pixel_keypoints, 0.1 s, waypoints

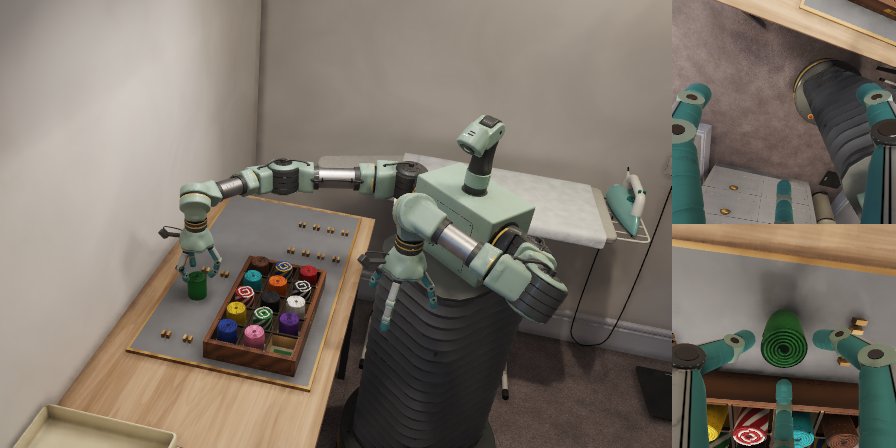R -392 132 1776, -10 83 54, 56 -40 72, 64, tips 0 -40 146, 35 20 147, -34 20 147. L 136 175 1393, -10 84 54, -59 -48 64, 142, tips 0 82 147, 71 -41 147, -71 -41 147. Base. Camera 2014, 10 -83 -54

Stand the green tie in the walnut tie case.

R360528508351589509370571506t500501500i500500500m500500500 L568552500537587500585649500 B500500500
